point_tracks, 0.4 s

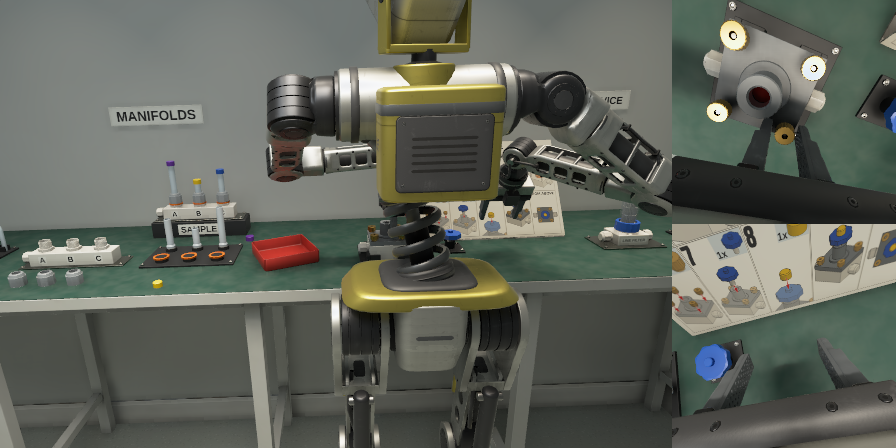R 434 -27 1193, 4 66 75, 100 -3 -2, 76. L 171 25 1159, 3 96 29, 99 -8 13, 28. Base. Camera 451, -3 -95 -30
0: (509.2, 180.2, 1.103)
1: (479.4, 213.5, 1.194)
2: (515.7, 212.4, 1.192)
10: (401.2, 187.3, 1.124)
11: (409.8, 231.8, 1.162)
12: (391.7, 233.3, 1.155)
base: (0.000, 0.000, 0.000)

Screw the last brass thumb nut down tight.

10: (401.4, 187.7, 1.123)
11: (404.3, 231.1, 1.172)
12: (397.3, 234.6, 1.146)
